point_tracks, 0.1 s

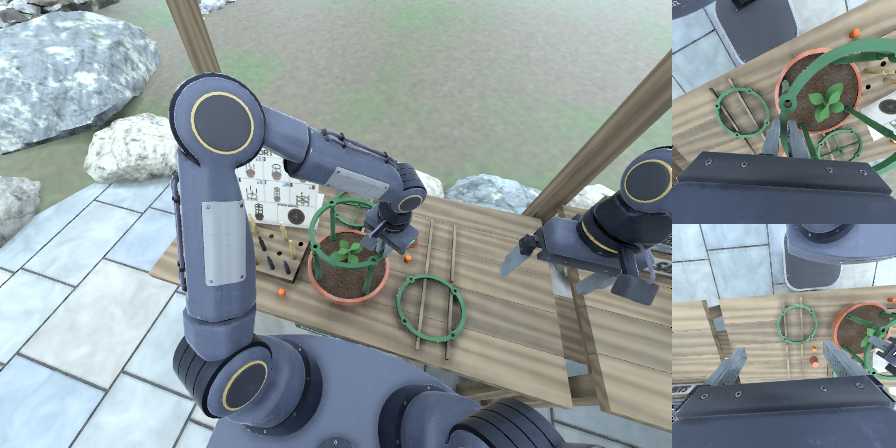R 346 88 450, 0 58 81, -96 -23 16, 110. L 117 65 666, 0 58 82, -70 -59 41, 11. Base. Camera 900, 0 -58 -81
0: (601.5, 237.0, 0.352)
1: (587.3, 286.4, 0.439)
2: (502.2, 266.3, 0.460)
10: (391.2, 220.8, 0.568)
11: (377.9, 245.5, 0.672)
12: (387.6, 253.4, 0.660)
base: (0.000, 0.000, 0.000)

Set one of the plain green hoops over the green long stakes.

0: (601.4, 237.0, 0.352)
1: (587.3, 286.4, 0.439)
2: (502.2, 266.3, 0.460)
10: (391.6, 221.1, 0.567)
11: (379.3, 247.2, 0.669)
12: (385.5, 252.4, 0.661)
